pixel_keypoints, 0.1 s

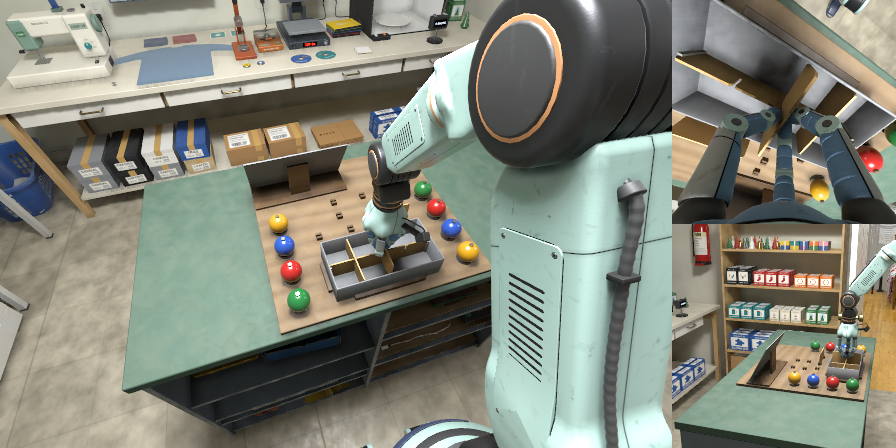R 104 53 727, 2 64 77, -96 23 -17, 1, tips 0 -10 146, 6 4 146, -6 4 146. Base. Camera 1536, 0 -65 -76

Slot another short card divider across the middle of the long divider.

R549483505545533504540535505t500508496i490494494m510493494 B500500500
